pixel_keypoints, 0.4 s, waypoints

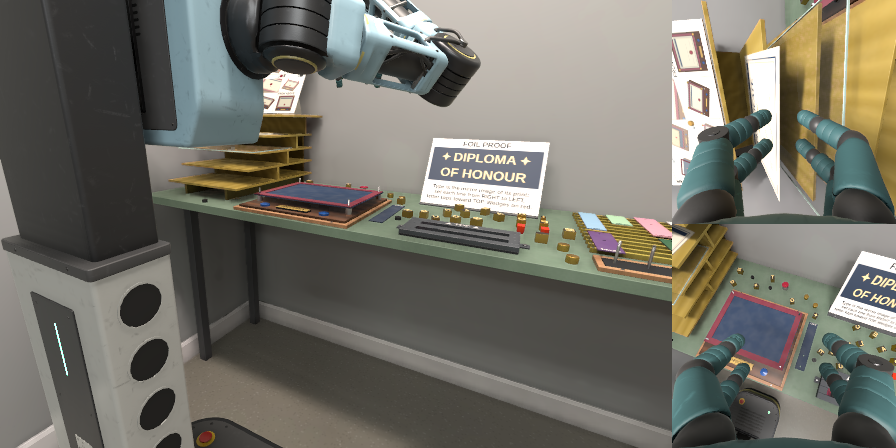R 58 -376 896, 7 58 81, 99 5 -12, 79, tips 18 -48 131, 19 48 131, -19 48 131, -19 -48 131. L -412 -339 1236, 51 26 82, -29 95 -12, 25, tips 18 21 131, 19 -20 131, -19 -20 131, -19 21 131. Base. Camera 1074, 2 -96 -29

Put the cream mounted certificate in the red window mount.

R521210500501282501543282499t500500500i500500500m500500501r500500500 L355331553380362550384350549t500500500i500500500m500500500r500500500 B500500500
